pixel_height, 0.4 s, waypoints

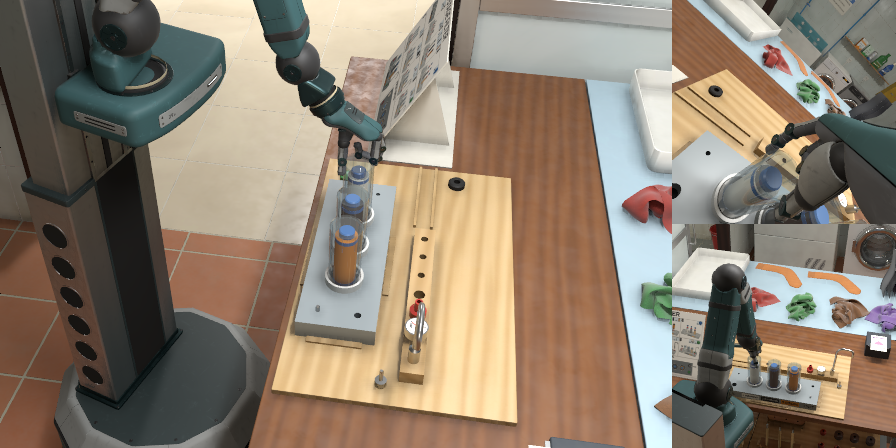R 68 916 1204, 0 100 0, 98 0 -22, 24, tips -6 19 125, 38 72 126, 6 44 69. Base. Camera 1096, 2 66 75, 100 -3 0

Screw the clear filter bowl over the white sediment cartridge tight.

R358164180500500500488t517512500i488486497m500500499 B500500500
